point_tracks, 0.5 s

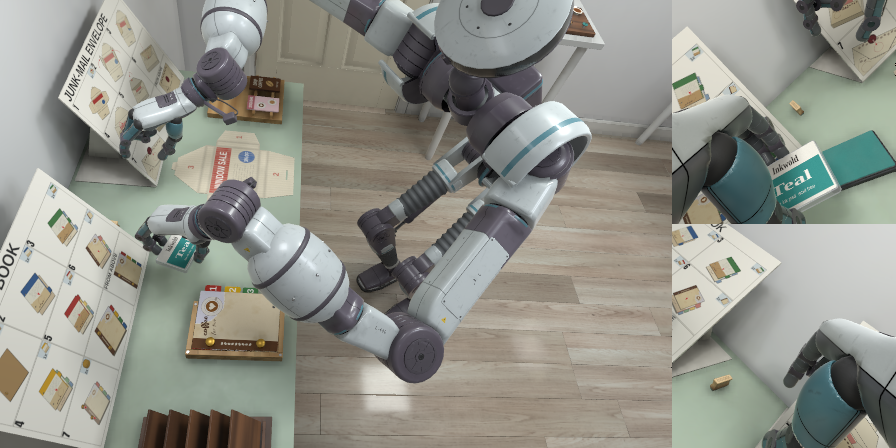R -430 -161 1070, -48 63 61, -77 4 -64, 37, tips 22 18 153, 22 97 155, 9 54 93. L -328 52 989, -20 57 80, 95 32 1, 63, tips 20 -15 153, 30 -97 155, 6 -98 154. Base. Camera 1773, 15 -57 -81
0: (157.4, 110.3, 0.996)
1: (156.9, 152.2, 1.088)
2: (130.8, 150.7, 1.051)
3: (0.022, 0.018, 0.153)
4: (0.022, 0.097, 0.155)
5: (0.009, 0.054, 0.093)
10: (173.7, 214.0, 0.894)
11: (196.5, 254.2, 0.990)
12: (158.8, 241.4, 0.989)
13: (0.020, -0.015, 0.153)
14: (0.030, -0.097, 0.155)
15: (0.006, -0.098, 0.154)
base: (0.000, 0.000, 0.000)

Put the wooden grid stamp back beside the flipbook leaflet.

0: (157.3, 110.4, 0.996)
1: (156.9, 152.4, 1.088)
2: (130.9, 150.8, 1.052)
4: (0.021, 0.097, 0.155)
10: (169.8, 202.5, 0.948)
11: (189.7, 241.7, 1.041)
12: (163.1, 228.8, 1.049)
13: (0.022, -0.036, 0.151)
14: (0.030, -0.084, 0.153)
15: (0.006, -0.091, 0.153)
